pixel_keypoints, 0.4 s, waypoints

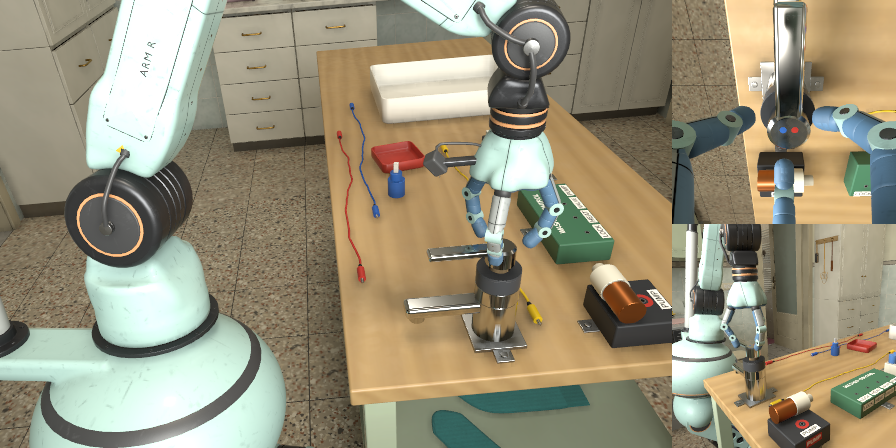R 209 20 692, 6 84 54, 45 -51 73, 52, tips 0 -34 146, 29 17 146, -29 17 146. Base. Camera 562, -7 -84 -54

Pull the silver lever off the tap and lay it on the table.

R673416517657560523667522508t500507500i495497500m505497500 B500500500
